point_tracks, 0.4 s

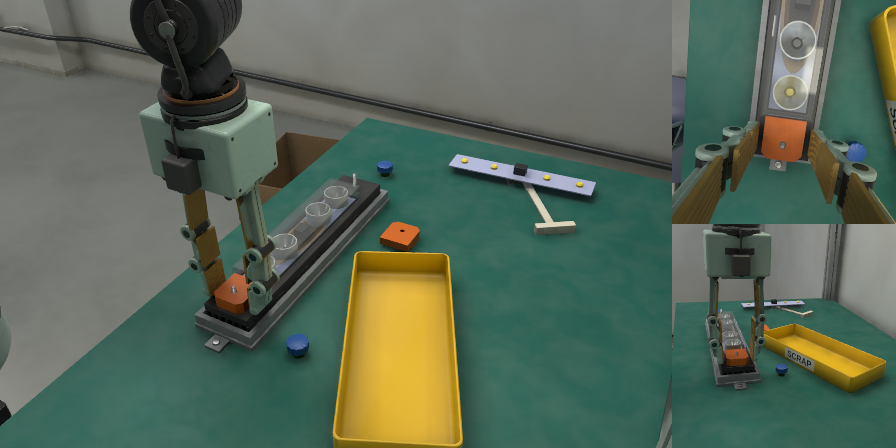R -127 75 797, 4 82 57, 86 26 -43, 61. Camera 578, -4 -82 -57
0: (220.7, 202.7, 0.728)
1: (209.5, 272.8, 0.814)
2: (260.5, 292.3, 0.779)

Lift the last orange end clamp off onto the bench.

0: (219.9, 202.0, 0.727)
1: (215.0, 274.6, 0.809)
2: (253.4, 289.1, 0.783)
